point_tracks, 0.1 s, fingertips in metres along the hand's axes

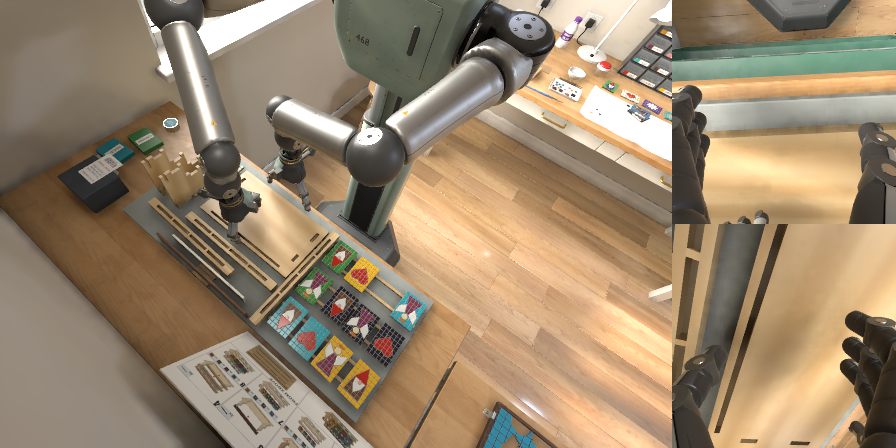R -259 -11 927, -7 35 94, 23 -91 35, 99, tips 0 -59 145, 23 58 147, 0 58 147, -23 58 147. L -136 -101 1005, -11 50 86, 69 66 -29, 126, tips 0 75 145, 23 -74 147, 0 -74 147, -23 -74 147. Base. Camera 1742, 11 -50 -86
0: (233.4, 201.5, 0.815)
1: (235.6, 238.6, 0.906)
2: (249.5, 200.2, 0.948)
3 thumb: (0.000, -0.059, 0.145)
4 index: (0.023, 0.058, 0.147)
5 middle: (0.000, 0.058, 0.147)
6 ring: (-0.023, 0.058, 0.147)
10: (289.8, 164.2, 0.902)
11: (306.1, 205.3, 0.984)
12: (275.0, 175.0, 1.027)
13 thumb: (0.000, 0.075, 0.145)
14 index: (0.023, -0.074, 0.147)
15 middle: (0.000, -0.074, 0.147)
16 ring: (-0.023, -0.074, 0.147)
base: (0.000, 0.000, 0.000)

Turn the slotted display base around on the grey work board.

0: (233.7, 205.9, 0.827)
1: (236.0, 241.8, 0.919)
2: (249.7, 203.5, 0.961)
3 thumb: (0.000, -0.060, 0.145)
10: (290.4, 168.0, 0.917)
11: (306.5, 207.9, 1.000)
12: (275.7, 177.7, 1.042)
13 thumb: (0.000, 0.076, 0.145)
